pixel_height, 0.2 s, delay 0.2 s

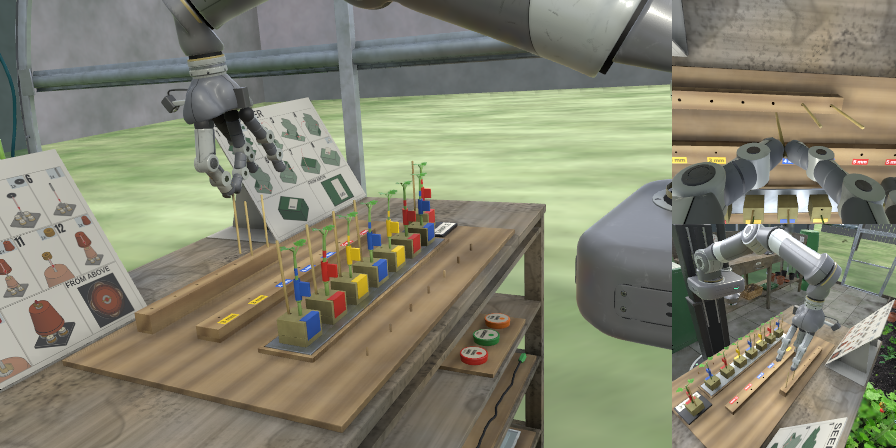R -193 198 1050, 6 100 4, 47 -7 88, 0, tips 0 -12 176, 30 105 171, 0 11 179, -30 106 170. Camera 381, -2 26 96, 100 8 0

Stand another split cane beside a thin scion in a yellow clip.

R280170194501500500500t500505498i500500500m500492497r500500500
